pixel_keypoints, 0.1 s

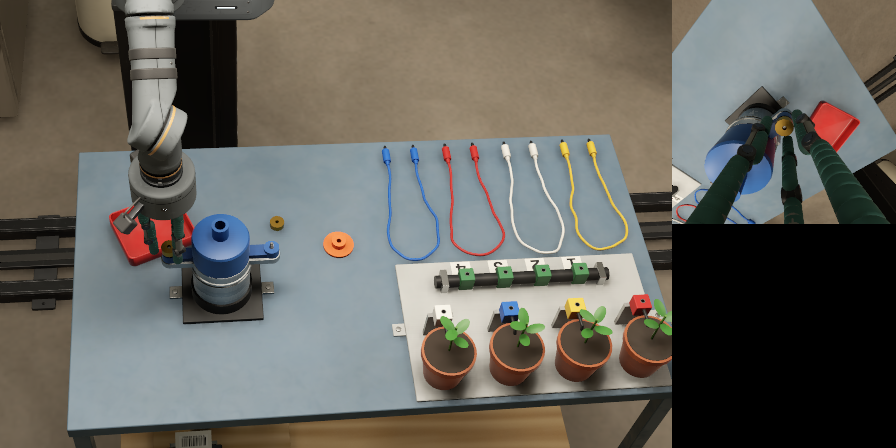R -275 36 1782, -7 58 81, -99 7 -13, 35. Camera 1634, 7 -58 -81

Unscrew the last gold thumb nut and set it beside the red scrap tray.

R329467501350530501317534501
